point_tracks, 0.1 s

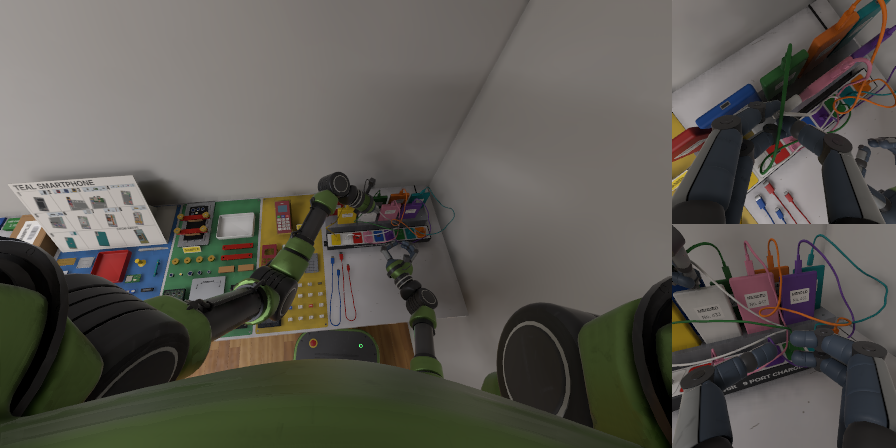R 237 66 918, 17 -77 61, 98 15 -8, 13, tips 0 -15 129, 12 14 131, -12 14 131. L 127 -64 916, 34 6 94, 80 50 -32, 0, tips 0 0 141, 12 -10 147, -12 6 141. Base. Head 3 62. Camera 953, 0 -47 -88
0: (398.3, 269.4, 0.845)
1: (394.3, 240.1, 0.919)
2: (403.1, 241.4, 0.917)
3: (0.000, -0.015, 0.129)
4: (0.012, 0.014, 0.131)
5: (-0.012, 0.014, 0.131)
10: (361.2, 201.2, 0.803)
11: (371.4, 207.1, 0.912)
12: (366.8, 204.5, 0.919)
13: (0.000, 0.000, 0.141)
14: (0.012, -0.010, 0.147)
15: (-0.012, 0.006, 0.141)
base: (0.000, 0.000, 0.000)
head: (0.049, 1.080)

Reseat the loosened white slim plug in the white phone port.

0: (398.2, 269.2, 0.845)
1: (394.2, 239.9, 0.920)
2: (403.1, 241.3, 0.917)
5: (-0.012, 0.015, 0.131)
10: (360.0, 201.8, 0.813)
11: (370.0, 208.8, 0.922)
12: (365.5, 206.4, 0.929)
13: (0.000, -0.028, 0.119)
14: (0.012, 0.022, 0.128)
15: (-0.012, 0.023, 0.130)
head: (0.048, 1.079)
